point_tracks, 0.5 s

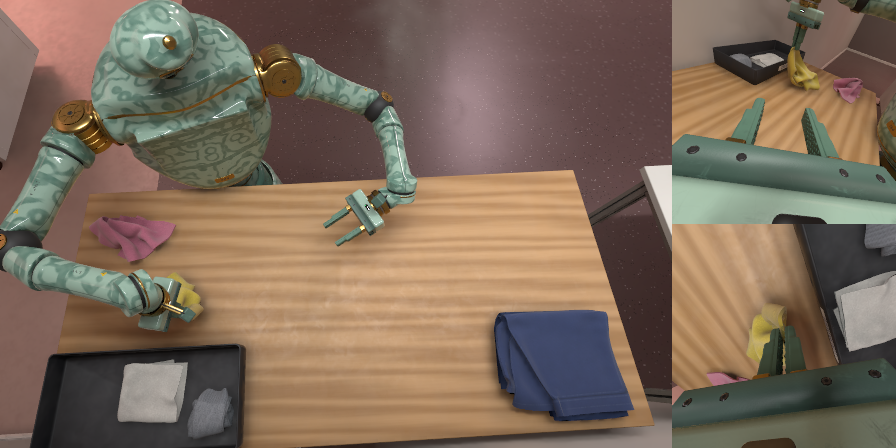R -388 216 926, 1 39 92, -14 91 -39, 5. L -5 23 976, -83 55 0, -53 -79 31, 48. Base. Camera 1108, 0 -36 -93
0: (154.8, 301.0, 0.816)
1: (178.4, 305.7, 0.931)
2: (175.3, 316.1, 0.921)
10: (371.7, 206.4, 0.976)
11: (326.2, 221.6, 0.986)
12: (339.9, 242.5, 0.966)
base: (0.000, 0.000, 0.000)

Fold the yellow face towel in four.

0: (148.2, 282.5, 0.755)
1: (173.8, 291.5, 0.869)
2: (171.9, 300.3, 0.861)
10: (363.0, 211.3, 0.977)
11: (317.2, 225.0, 0.987)
12: (330.0, 246.4, 0.966)
